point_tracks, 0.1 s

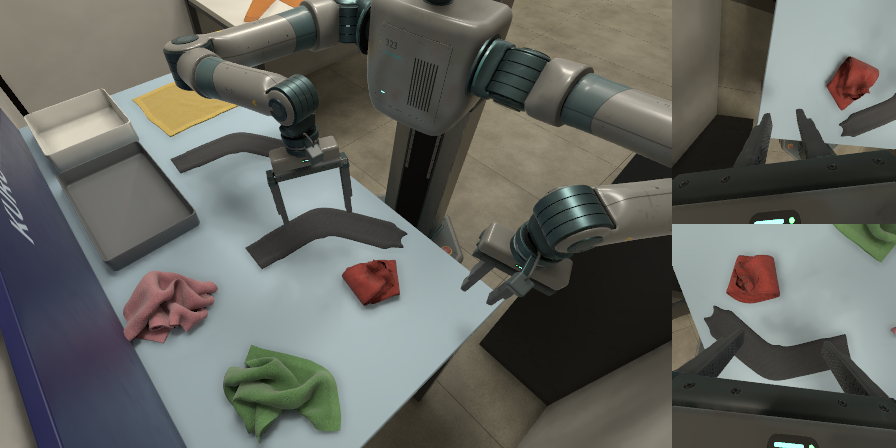R -40 -22 815, 13 74 66, -96 25 -9, 128. L 268 124 696, -12 50 86, -87 -47 16, 40. Base. Camera 765, 0 -62 -79
0: (306.4, 166.9, 0.736)
1: (349.0, 204.4, 0.822)
2: (283.5, 221.4, 0.809)
10: (513.0, 262.8, 0.593)
11: (464.2, 281.3, 0.700)
12: (494.2, 297.6, 0.691)
base: (0.000, 0.000, 0.000)

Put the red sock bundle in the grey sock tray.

0: (321.3, 178.6, 0.722)
1: (362.7, 219.2, 0.803)
2: (294.7, 226.4, 0.809)
10: (513.0, 262.7, 0.593)
11: (464.1, 281.2, 0.700)
12: (494.2, 297.5, 0.691)
